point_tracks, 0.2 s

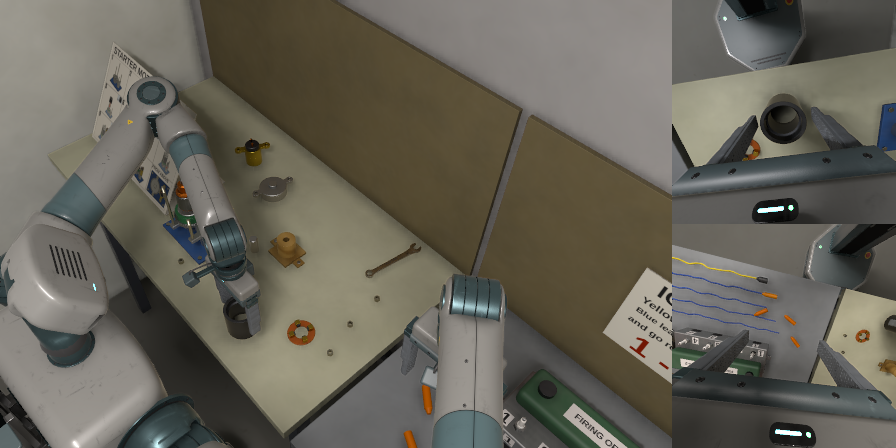R 168 269 937, -1 65 76, -72 -53 45, 128. L -216 200 1338, -1 65 76, -66 -57 48, 100. Base. Camera 1202, 1 -65 -76
0: (453.5, 357.0, 0.846)
1: (480.1, 425.3, 0.904)
2: (405.2, 363.4, 0.970)
10: (232.8, 281.1, 1.247)
11: (224.2, 295.0, 1.367)
12: (255.3, 329.1, 1.309)
base: (0.000, 0.000, 0.000)

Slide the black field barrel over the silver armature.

0: (453.5, 356.9, 0.846)
1: (480.0, 425.2, 0.904)
2: (405.2, 363.3, 0.970)
10: (232.9, 280.9, 1.247)
11: (229.1, 300.4, 1.357)
12: (250.0, 323.0, 1.319)
